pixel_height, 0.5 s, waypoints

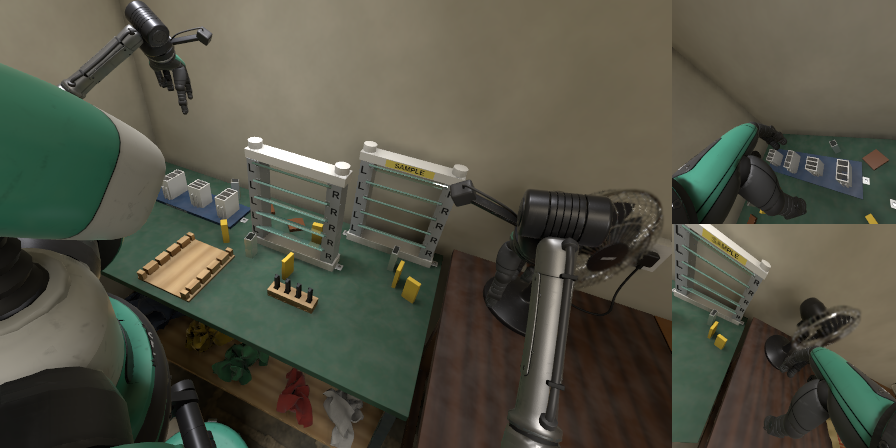R 301 360 338, 2 100 -1, 64 -1 77, 66, tips 15 6 125, 23 87 126, 6 87 126, -10 40 66, -21 39 60. L -368 302 855, 5 100 8, 29 6 -96, 80, tips 15 1 124, 23 -94 126, 7 -94 125, -10 -40 66, -22 -39 60. Base. Camera 721, 6 62 78, 99 -10 0

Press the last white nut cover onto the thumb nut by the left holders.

done
